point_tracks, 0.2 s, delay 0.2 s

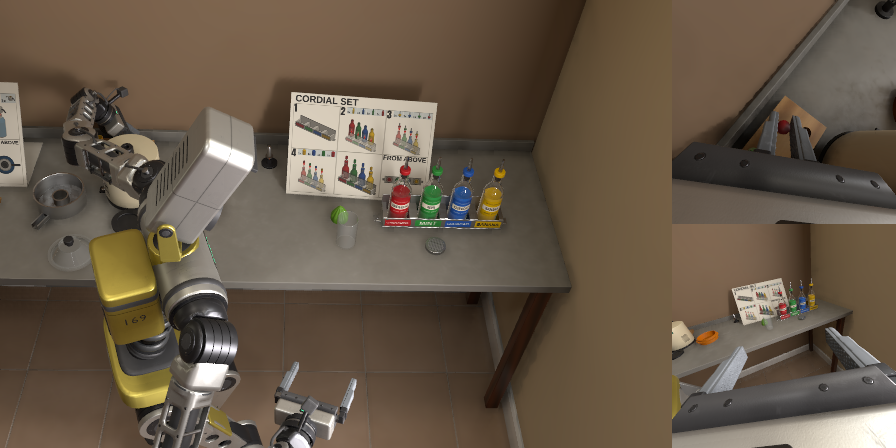R -26 304 1454, 32 -58 75, 95 23 -22, 110. L -608 -270 2230, 47 36 81, 45 69 -57, 17. Base. Camera 1588, 6 -66 -75
0: (300.6, 423.9, 1.364)
1: (291.4, 367.4, 1.469)
2: (353.3, 385.7, 1.439)
10: (106.6, 115.3, 2.134)
11: (136.9, 137.8, 2.220)
12: (133.3, 130.3, 2.241)
base: (0.000, 0.000, 0.000)

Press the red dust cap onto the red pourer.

0: (300.6, 424.2, 1.364)
1: (291.5, 367.7, 1.468)
2: (353.3, 385.9, 1.439)
10: (111.7, 91.8, 2.056)
11: (142.0, 114.5, 2.147)
12: (140.0, 110.4, 2.158)
